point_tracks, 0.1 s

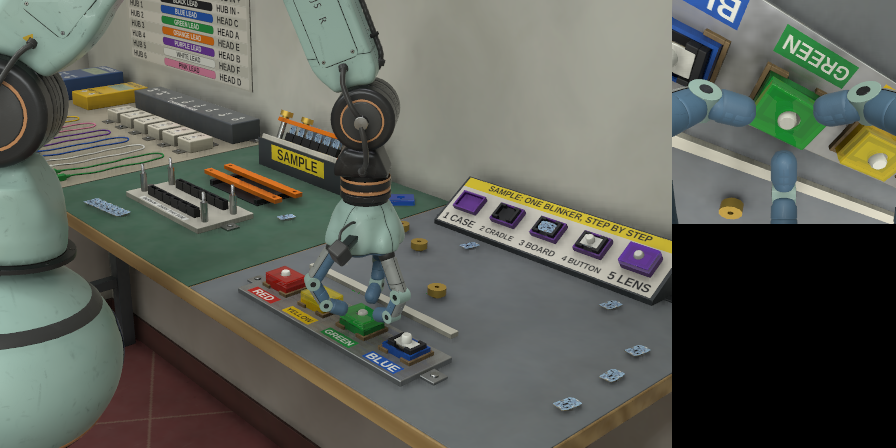R 35 109 1094, 0 93 36, -64 -27 72, 40, tips 0 -27 132, 24 14 132, -25 14 132. Base. Camera 1327, 0 -93 -36
0: (364.2, 220.4, 1.051)
1: (379.8, 319.7, 1.073)
2: (347.5, 302.9, 1.116)
3: (0.000, -0.027, 0.132)
4: (0.024, 0.014, 0.132)
5: (-0.025, 0.014, 0.132)
base: (0.000, 0.000, 0.000)

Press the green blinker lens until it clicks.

0: (361.8, 220.1, 1.052)
1: (376.8, 318.9, 1.075)
2: (346.4, 303.1, 1.115)
5: (-0.023, 0.013, 0.132)
